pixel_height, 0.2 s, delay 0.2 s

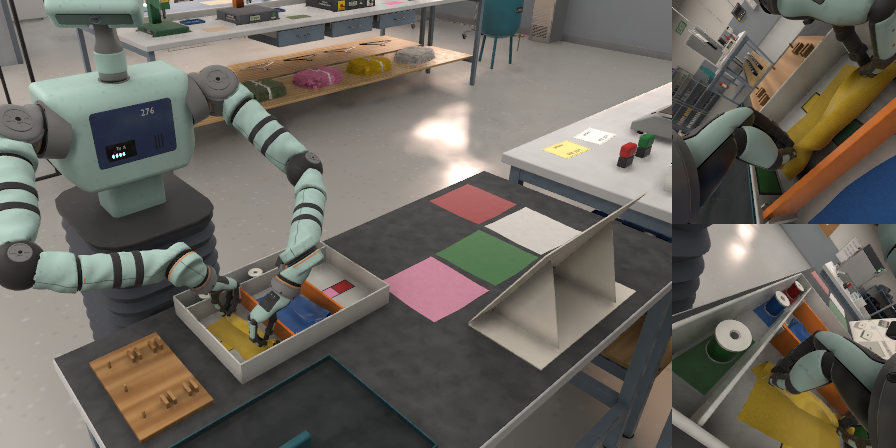R -255 825 1039, 0 100 0, 77 0 64, 0, tips 13 31 105, 17 41 105, 4 39 104. L -156 821 937, 0 100 0, 76 0 64, 0, tips 13 -36 103, 16 -47 104, 4 -46 104. Base. Camera 856, 0 50 87, 100 0 0

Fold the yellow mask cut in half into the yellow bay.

R225302052500499500500t502520492i499488494m500496498 L264333047499501500500t502487495i500510496m500503499 B500500500
